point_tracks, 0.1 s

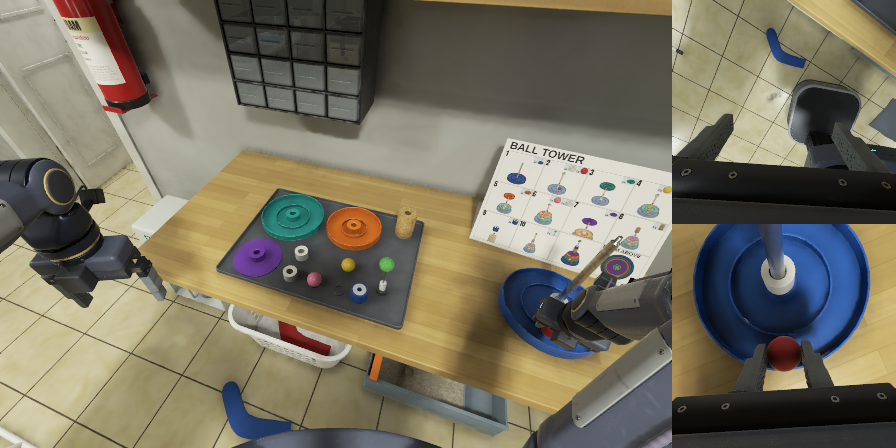R 469 227 659, 25 40 88, 80 43 -43, 36. L -355 119 505, 0 71 71, 100 -7 7, 110. Base. Head 0 45. Camera 691, 0 -71 -71
0: (576.0, 321.1, 0.553)
1: (537.4, 320.4, 0.671)
2: (566.0, 335.3, 0.647)
10: (77.9, 247.6, 0.420)
11: (161.7, 291.3, 0.509)
12: (80.0, 298.2, 0.500)
base: (0.000, 0.000, 0.000)
head: (-0.004, 0.784)

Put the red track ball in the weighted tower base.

0: (571.1, 325.4, 0.565)
1: (542.8, 328.6, 0.675)
2: (552.7, 333.9, 0.666)
10: (78.1, 247.5, 0.420)
11: (161.9, 291.2, 0.509)
12: (80.2, 298.1, 0.500)
head: (-0.002, 0.784)
